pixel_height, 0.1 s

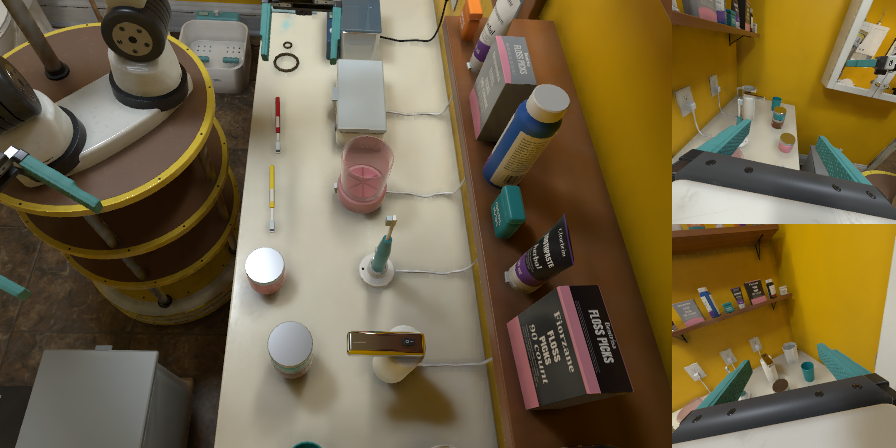R -294 489 223, 87 25 -42, -44 2 -90, 110. L -34 587 650, -3 35 -94, -100 2 4, 110. Camera 939, 5 88 47, 100 -5 0

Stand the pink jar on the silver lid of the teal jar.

R054243450500500500500 L291077327506497501500
